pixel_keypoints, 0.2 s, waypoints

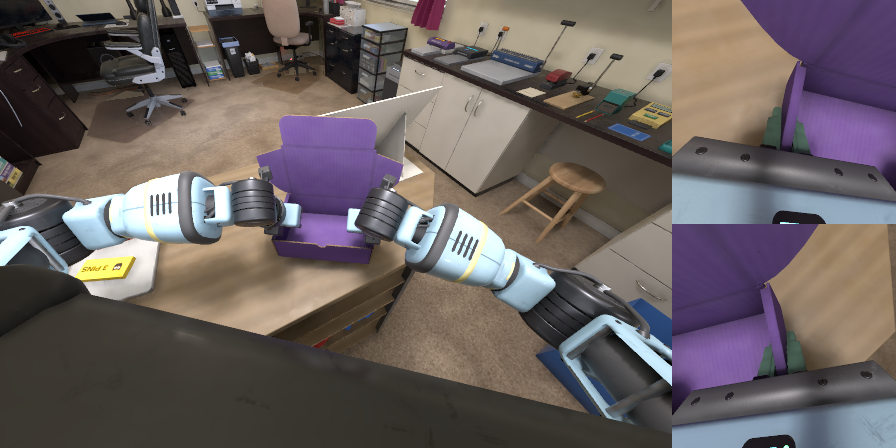R 86 10 574, 6 12 99, 99 10 -7, 9. L -128 -8 591, 6 12 99, 99 7 -7, 9. Base. Head 12 51. Camera 503, 0 -63 -78

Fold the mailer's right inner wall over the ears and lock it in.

R524502528517509522525510523 L424491522445501519438500517
